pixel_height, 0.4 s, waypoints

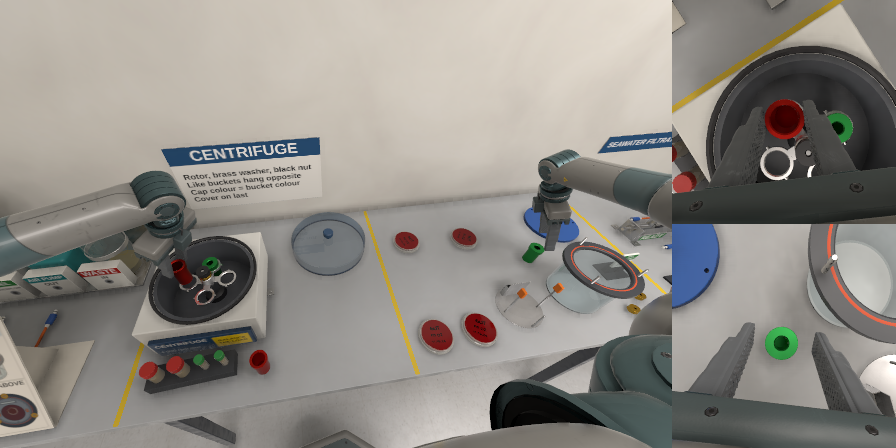R 648 636 549, 34 93 -10, -27 0 -96, 63. L -401 560 397, -33 94 9, 27 0 96, 41. Base. Head -18 46. Camera 747, 0 72 69, 100 0 0

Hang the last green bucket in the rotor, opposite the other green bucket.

R541242085500498500500 L177267171500501500490 B500500500
